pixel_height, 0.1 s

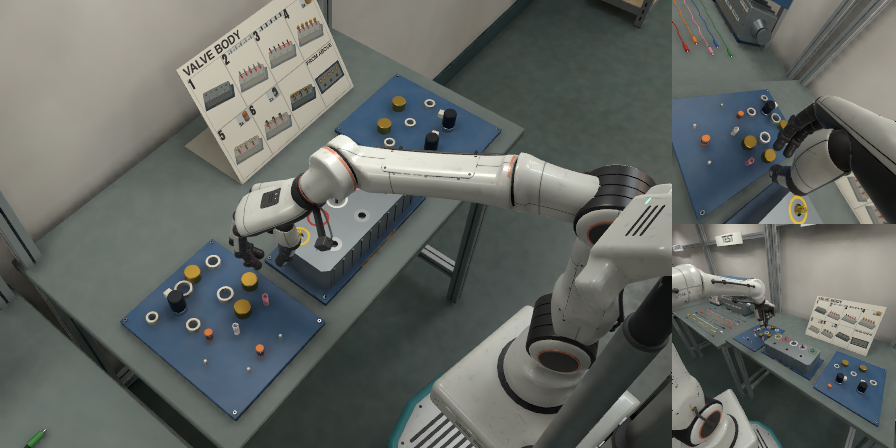R -125 1089 710, 0 100 1, -99 0 10, 22, tips 22 45 176, 34 88 178, 9 88 178, -14 57 94, -30 56 84. Base. Camera 1224, 0 81 59, 100 0 0

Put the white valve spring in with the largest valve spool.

R250276130498490501499t500500500i500499500m500500499r500501499l500500500 B500500500
